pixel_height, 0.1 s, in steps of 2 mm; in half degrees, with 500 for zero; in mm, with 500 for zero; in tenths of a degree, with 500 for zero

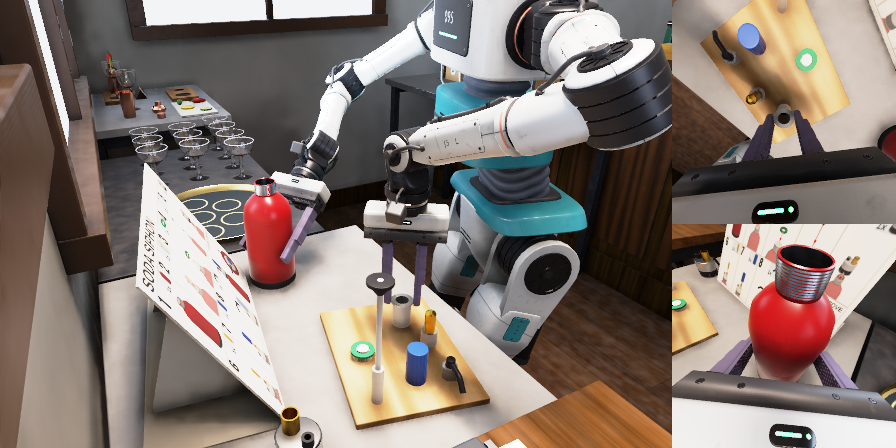R -148 479 854, -43 59 -69, -85 0 53, 93. L 105 485 696, 0 100 0, -98 0 18, 37. Base. Camera 1295, -1 45 90, 100 2 0

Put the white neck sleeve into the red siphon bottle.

R265248408500500500490 L399282416500500500463 B500500500
